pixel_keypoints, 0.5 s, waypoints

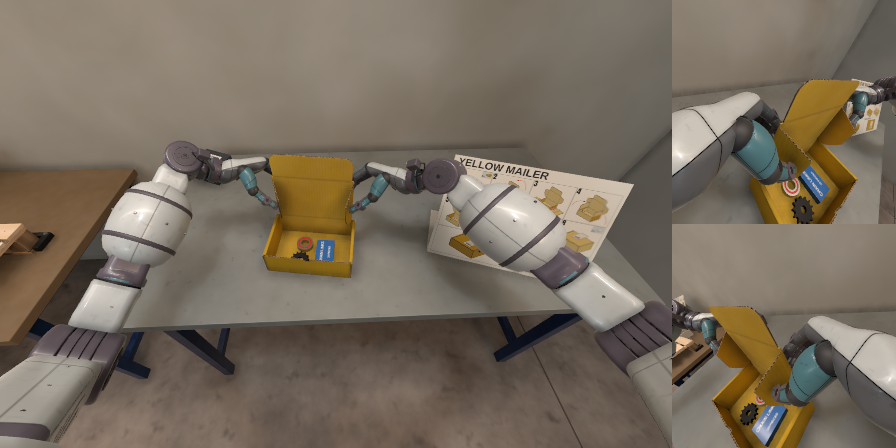R 40 -70 743, -74 59 33, -30 -72 63, 42, tips 20 25 154, 30 88 155, 6 87 155. L -158 -82 757, 68 69 26, -46 67 -58, 45, tips 20 -23 153, 30 -88 155, 5 -89 154. Base. Head 3 49. Camera 1497, 0 -65 -76

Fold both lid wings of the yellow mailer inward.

R546425487511471507509451501t501500500i500490500m500490500 L412414486443465503451446501t501500500i500501500m500510500 B500500500
